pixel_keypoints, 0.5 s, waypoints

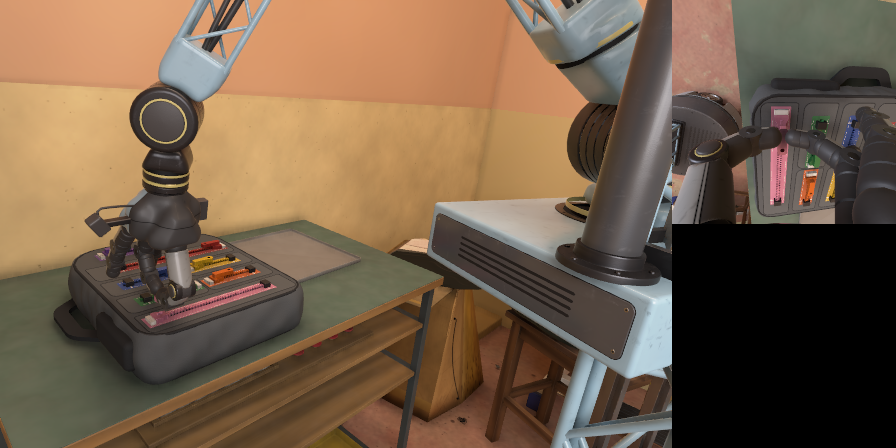R -269 108 686, -20 90 39, -69 -41 60, 3, tips 0 -15 159, 30 101 173, 0 12 160, -30 101 173. Base. Camera 1184, 9 -95 -30

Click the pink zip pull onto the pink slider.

R327518511327626511321616507t500522484i500496502m500468475r500496502 B500500500
